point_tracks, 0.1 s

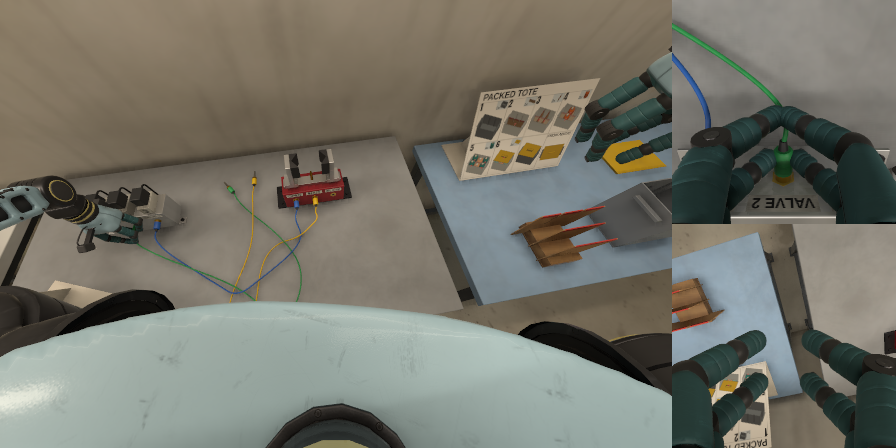R 384 -113 319, 0 43 90, -100 -7 3, 24, tips 19 -20 131, 19 20 131, -19 20 131, -19 -20 131. L -593 32 659, 0 42 91, -99 15 -7, 0, tips 19 3 130, 19 -6 132, -19 -13 131, -19 12 130. Base. Camera 1509, 0 -44 -90
0: (745.7, 46.3, 0.211)
1: (623.0, 143.8, 0.319)
2: (590.5, 142.1, 0.320)
3: (0.019, -0.020, 0.131)
4: (0.019, 0.020, 0.131)
5: (-0.019, 0.020, 0.131)
6: (-0.019, -0.020, 0.131)
10: (91.1, 215.5, 0.550)
11: (127.7, 234.4, 0.658)
12: (134.9, 233.4, 0.660)
13: (0.019, 0.003, 0.130)
14: (0.019, -0.006, 0.132)
15: (-0.019, -0.013, 0.131)
16: (-0.019, 0.012, 0.130)
base: (0.000, 0.000, 0.000)

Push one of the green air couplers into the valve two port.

0: (742.0, 45.3, 0.213)
1: (621.4, 142.9, 0.320)
2: (588.9, 141.2, 0.322)
3: (0.019, -0.019, 0.130)
4: (0.019, 0.021, 0.131)
5: (-0.019, 0.021, 0.131)
10: (91.0, 215.4, 0.550)
11: (127.9, 234.0, 0.659)
12: (135.1, 233.0, 0.660)
13: (0.019, -0.026, 0.110)
14: (0.019, 0.037, 0.093)
15: (-0.019, 0.028, 0.099)
16: (-0.019, -0.028, 0.100)
